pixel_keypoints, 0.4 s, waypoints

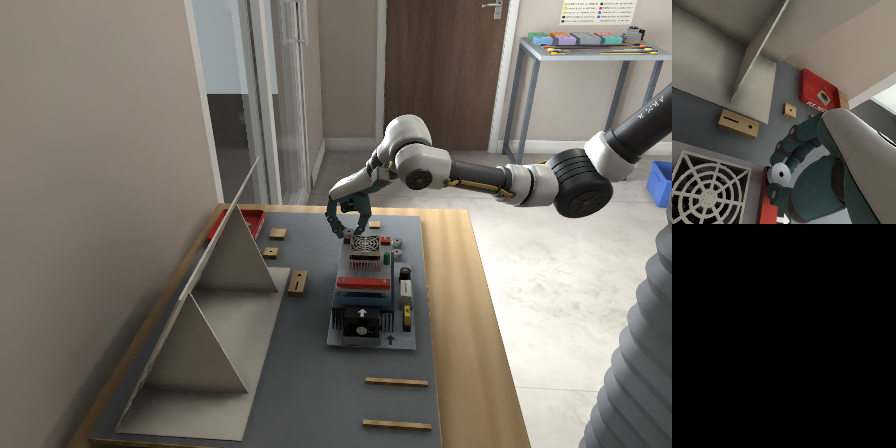R 26 14 964, 2 86 51, -93 -17 32, 15, tips 14 32 124, 24 61 125, 6 62 125, -10 40 58, -21 40 53. Base. Camera 1466, -2 -85 -52

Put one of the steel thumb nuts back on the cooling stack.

R511428499514513496510506502t502512497i499493498m500495498r500501499l500501499 B500500500
